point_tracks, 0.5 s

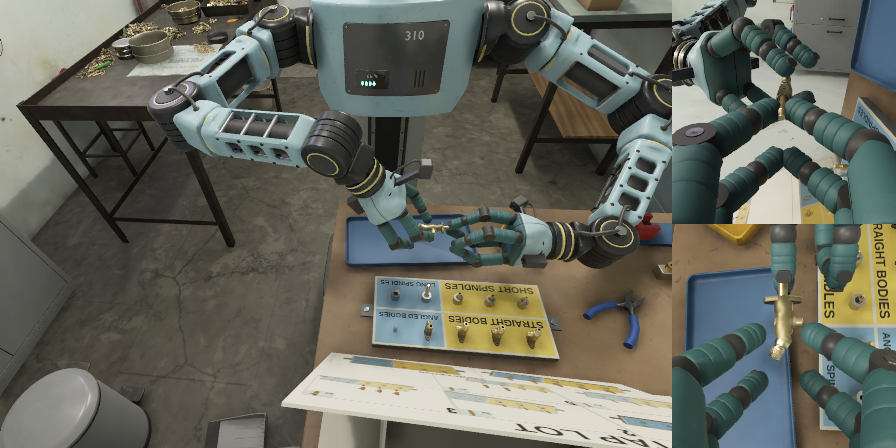R 135 10 606, 64 53 56, -8 77 -63, 21, tips 19 -19 131, 19 19 131, -19 19 131, -19 -19 131. L 197 22 582, -100 -3 9, 5 64 77, 0, tips 19 7 131, 19 -9 132, -19 -6 130, -19 5 130. Base. Camera 567, -6 -67 -74
0: (374.5, 187.4, 0.538)
1: (414.9, 219.5, 0.619)
2: (416.4, 238.8, 0.593)
3: (0.019, -0.019, 0.131)
4: (0.019, 0.019, 0.131)
5: (-0.019, 0.019, 0.131)
6: (-0.019, -0.019, 0.131)
10: (534.8, 239.3, 0.571)
11: (455.6, 240.3, 0.590)
12: (458.2, 232.7, 0.574)
13: (0.019, 0.007, 0.131)
14: (0.019, -0.009, 0.132)
15: (-0.019, -0.006, 0.130)
16: (-0.019, 0.005, 0.130)
base: (0.000, 0.000, 0.000)

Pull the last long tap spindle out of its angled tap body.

0: (374.8, 187.4, 0.538)
1: (415.4, 222.6, 0.615)
2: (416.4, 235.4, 0.597)
3: (0.019, -0.011, 0.131)
4: (0.019, 0.014, 0.131)
5: (-0.019, 0.010, 0.131)
6: (-0.019, -0.011, 0.131)
10: (534.7, 239.4, 0.571)
11: (455.6, 240.3, 0.590)
12: (458.2, 232.8, 0.574)
13: (0.019, -0.003, 0.126)
14: (0.019, 0.008, 0.123)
15: (-0.019, 0.005, 0.125)
16: (-0.019, -0.006, 0.125)
